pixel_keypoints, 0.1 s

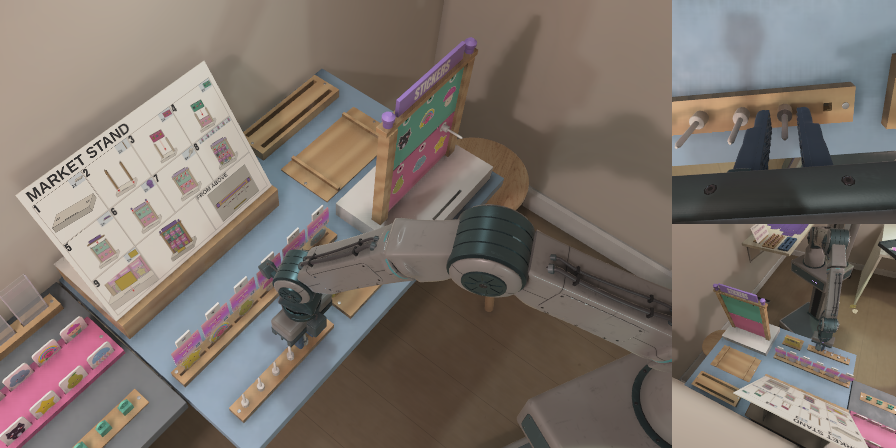R -60 211 1287, 0 57 82, 65 -63 43, 22. Base. Camera 1218, 1 -57 -83

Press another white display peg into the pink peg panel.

R465621501460677501475654501 B500500500
